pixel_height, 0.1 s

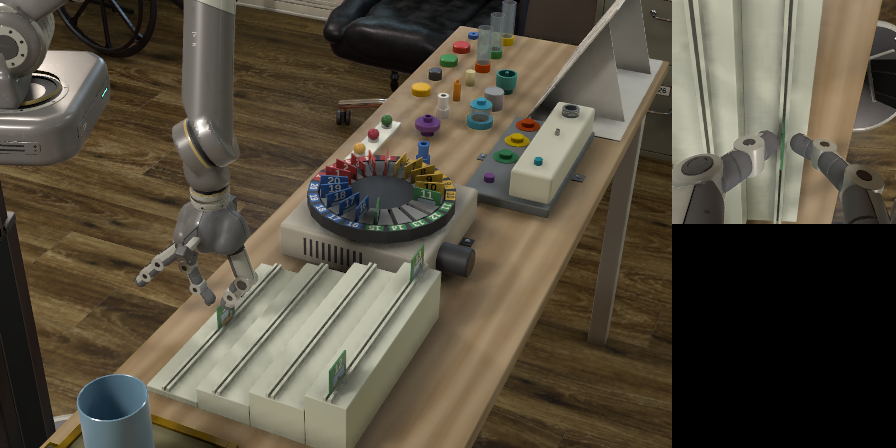R -192 1019 1385, 0 100 0, -90 0 43, 12, tips 0 -18 176, 30 125 157, 0 17 178, -30 125 157. Base. Camera 1104, 0 54 84, 100 0 0

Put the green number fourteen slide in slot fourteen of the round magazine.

R217300074500500500501t500499501i500500500m500500500r500500500 B500500500
